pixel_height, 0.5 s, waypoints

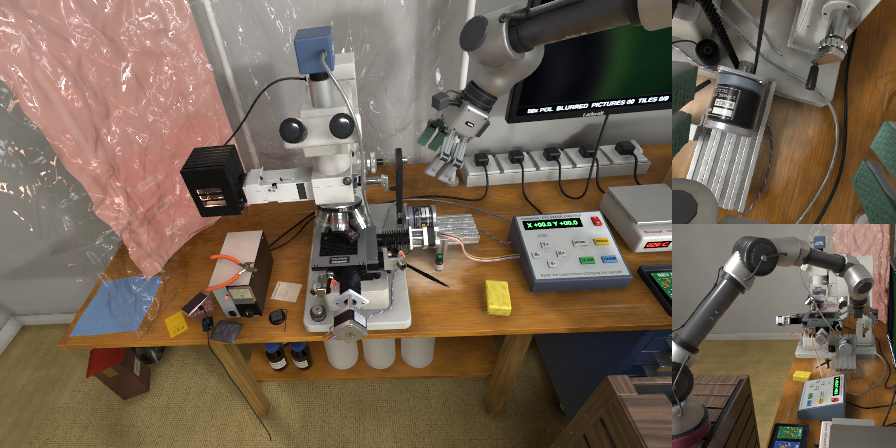R 149 456 682, -53 85 1, 4 2 100, 112. Camera 663, -8 67 74, 99 12 0

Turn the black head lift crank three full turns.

done
